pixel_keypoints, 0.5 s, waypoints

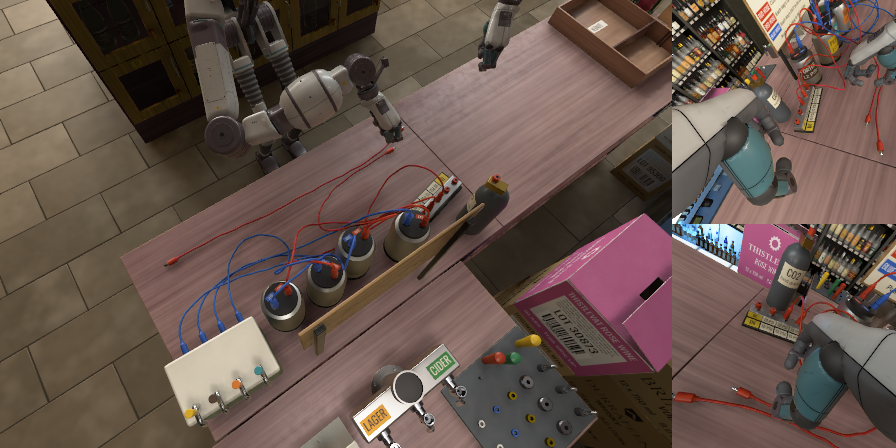R 169 -305 1288, 7 35 93, 59 74 -32, 11, tips 24 36 134, 26 80 135, 9 54 93. L 456 -506 1188, -4 41 91, 11 -91 41, 11, tips 24 -36 133, 26 -80 135, 9 -55 93. Base. Camera 1184, 4 -40 -91

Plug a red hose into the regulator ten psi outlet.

R547353550542375547549387545t500499500i500501500m499501500 L659209500643256499643262502t500500500i500500500m499500499 B500500500
